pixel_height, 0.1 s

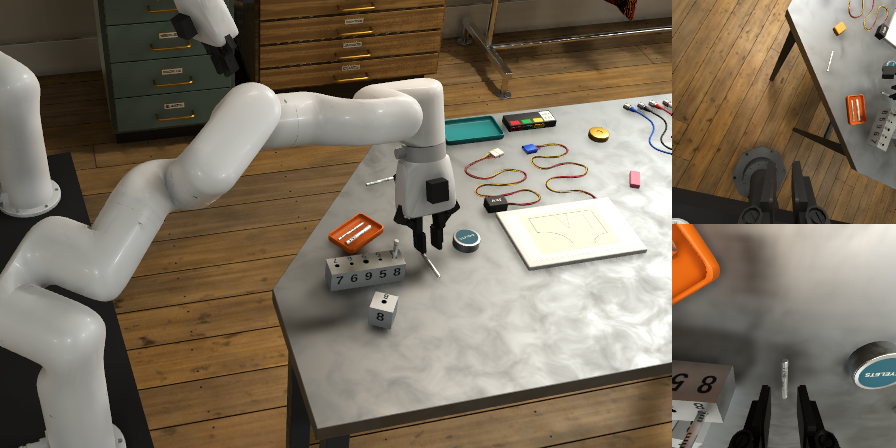R 222 1127 1318, 13 94 -32, 92 1 39, 24. L -157 924 1549, 34 94 1, 64 -23 -73, 14. Camera 1182, 3 64 77, 100 -5 0

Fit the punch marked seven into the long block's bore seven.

R427237050500500500500 L223059257
